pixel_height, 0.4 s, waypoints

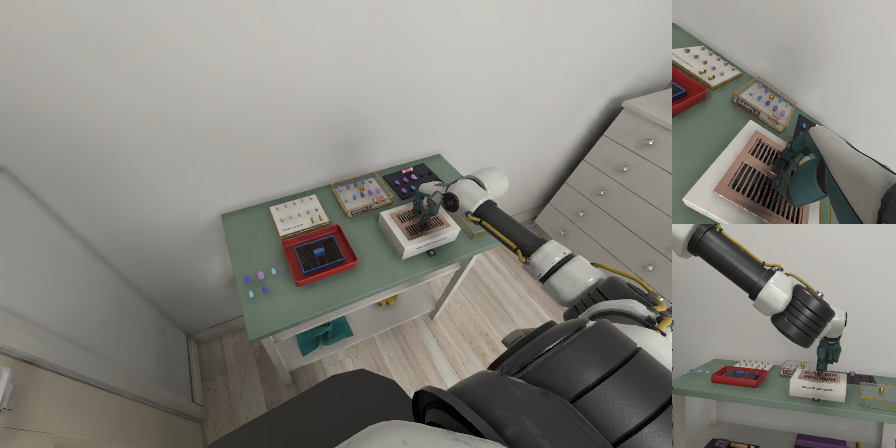R 240 615 548, -10 99 -2, -39 -2 92, 8, tips 15 34 124, 24 57 126, 4 57 126, -10 43 56, -22 41 51. Base. Camera 691, 0 77 64, 100 0 0

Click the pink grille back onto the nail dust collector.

R423206108500500500546t500476500i500528498m503528499r500497504l501497504 B500500500
